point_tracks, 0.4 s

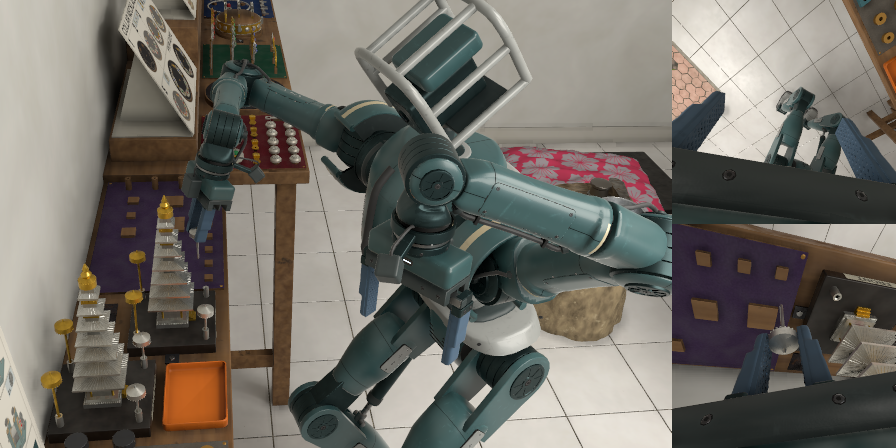R -261 13 1425, -30 87 40, 54 50 -68, 26. L 85 122 892, -6 85 52, -74 -39 55, 110. Base. Camera 923, 6 -83 -55
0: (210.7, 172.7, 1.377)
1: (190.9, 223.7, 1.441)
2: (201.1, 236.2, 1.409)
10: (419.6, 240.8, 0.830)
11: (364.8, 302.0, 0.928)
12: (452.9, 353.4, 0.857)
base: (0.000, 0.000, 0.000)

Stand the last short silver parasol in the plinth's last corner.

0: (217.1, 193.9, 1.331)
1: (199.2, 250.4, 1.383)
2: (204.7, 256.0, 1.369)
10: (419.6, 241.0, 0.830)
11: (364.8, 302.1, 0.928)
12: (452.8, 353.6, 0.857)
